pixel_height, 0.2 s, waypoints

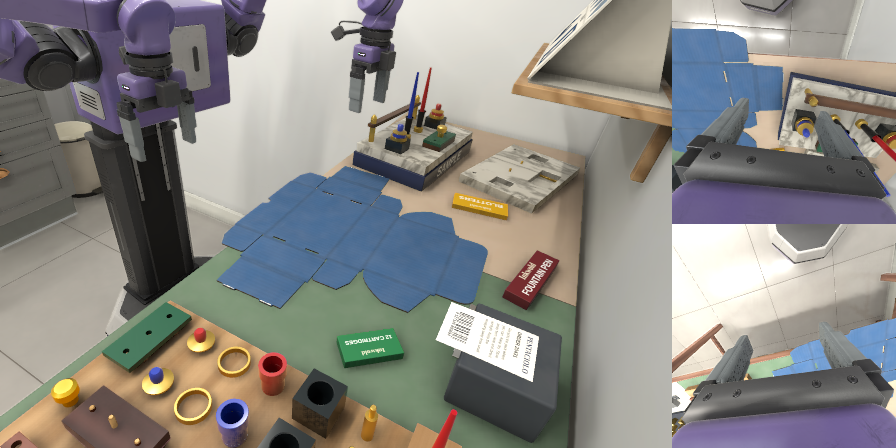R -280 313 672, 0 100 0, 57 0 82, 94. L 96 289 926, 0 100 0, 59 0 81, 94. Base. Camera 466, 4 57 82, 100 -8 0

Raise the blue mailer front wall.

R174143154502483499500
